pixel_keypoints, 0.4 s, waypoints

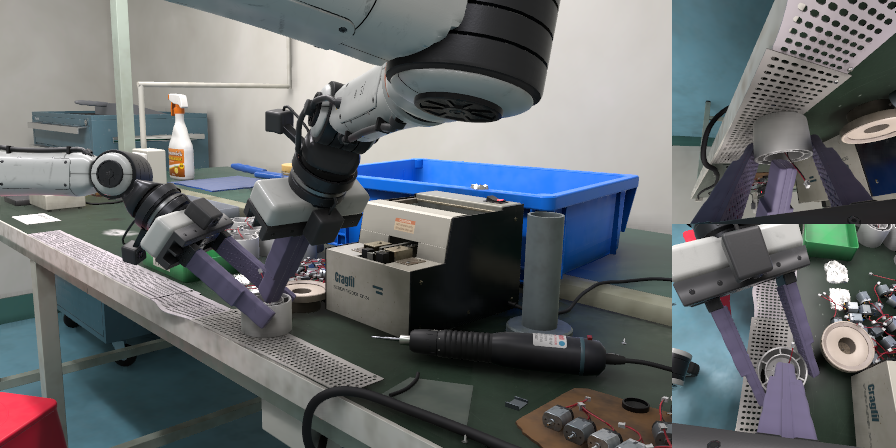R -79 80 822, -35 72 60, 79 -12 60, 0. L -78 102 831, 76 64 -12, 29 -18 94, 61. Camera 292, 0 -98 -19

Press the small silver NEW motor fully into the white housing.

R465496503 L366528500448609495426633506
